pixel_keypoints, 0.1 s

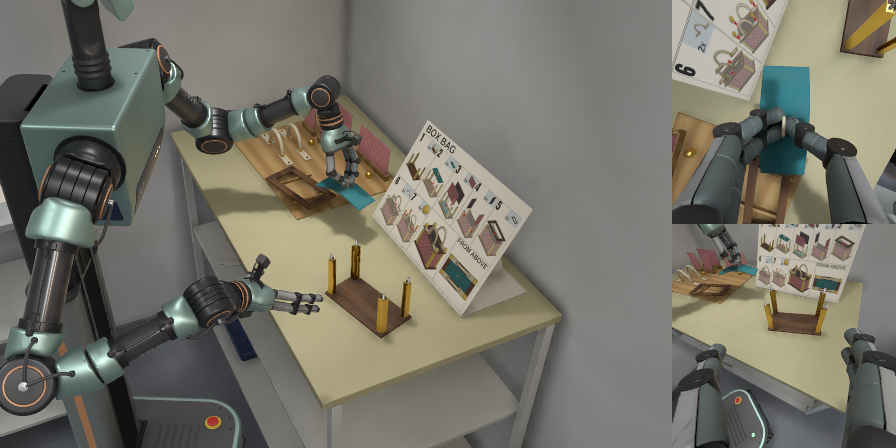R -100 129 1502, 52 -3 86, 79 39 -47, 126, tips 0 -75 146, 12 74 147, -12 74 147. L 25 -113 1908, 22 88 43, -68 45 -57, 0, tips 0 8 145, 12 -8 146, -12 -8 146. Base. Camera 1251, 1 -78 -62

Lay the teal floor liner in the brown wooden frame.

R413604500423571500478617500 L509379476518446478523440478t500492497i500507497m500507497 B500500500
